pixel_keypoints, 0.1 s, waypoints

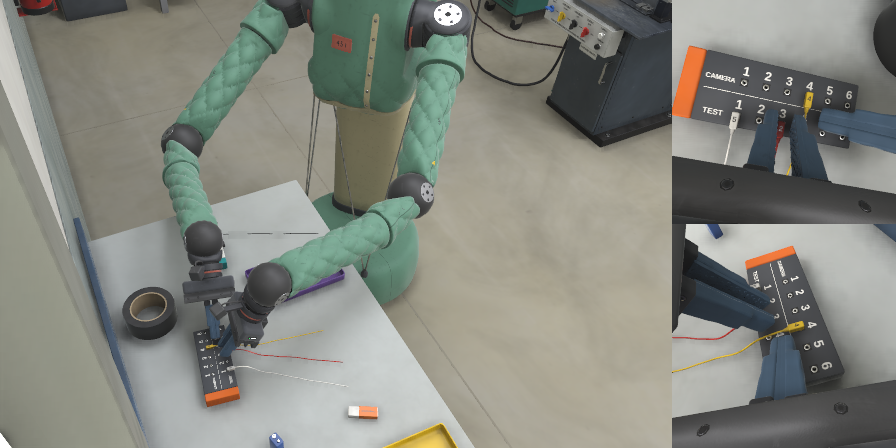R -267 241 1402, 14 99 -9, -98 13 -17, 0. L -239 265 1369, -51 70 50, -29 -69 66, 14. Camera 1214, 3 -70 -71

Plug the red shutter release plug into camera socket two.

R372589506383668509374670509 L413631500388673500391692500
